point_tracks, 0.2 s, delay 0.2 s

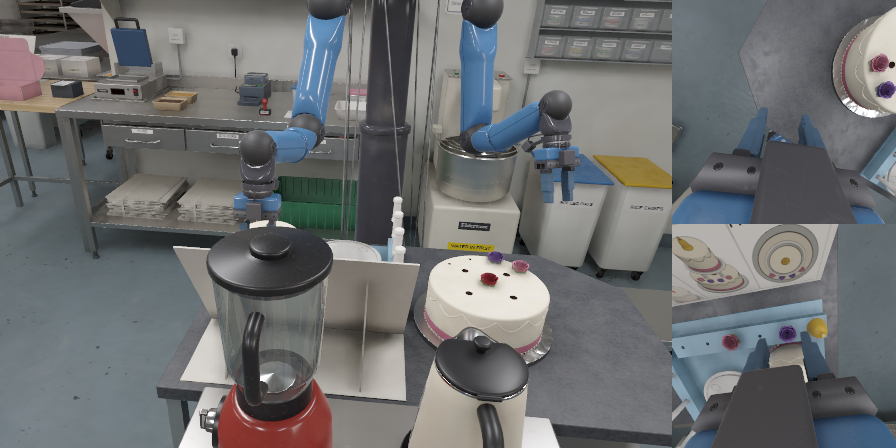R -173 55 1135, -4 96 28, -100 -6 5, 46. L 551 -66 1267, 8 99 11, -96 11 -27, 46. Base. Camera 696, 3 -90 -44
0: (256.9, 195.0, 1.101)
1: (271.8, 248.4, 1.133)
2: (242.3, 246.7, 1.137)
10: (555.5, 147.6, 1.254)
11: (545.7, 197.5, 1.258)
12: (568.1, 195.1, 1.276)
base: (0.000, 0.000, 0.000)

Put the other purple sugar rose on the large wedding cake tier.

0: (255.8, 202.7, 1.109)
1: (270.4, 255.8, 1.140)
2: (241.2, 253.7, 1.145)
10: (555.7, 147.6, 1.254)
11: (545.9, 197.6, 1.258)
12: (568.3, 195.1, 1.276)
